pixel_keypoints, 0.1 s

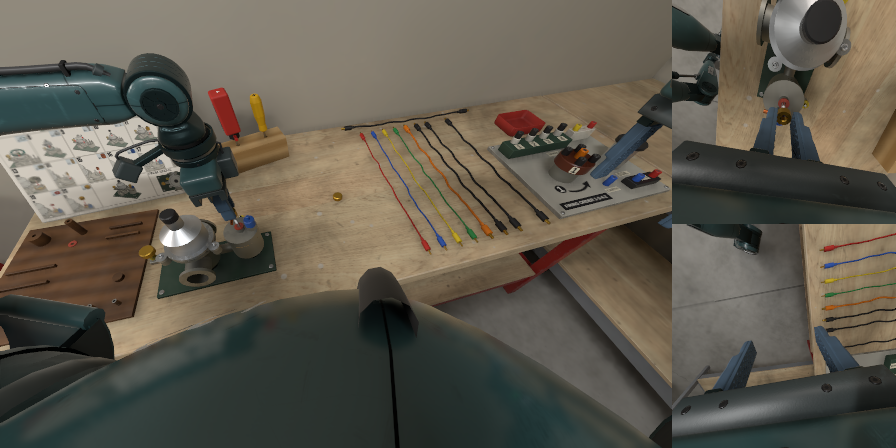R 364 -40 299, 0 61 79, -32 -75 58, 75. L -197 -29 454, 2 59 81, -33 -76 56, 18. Base. Head 8 53. Camera 1317, 0 -60 -80

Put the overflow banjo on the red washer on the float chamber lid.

R898293500 L365400518393469510394488518
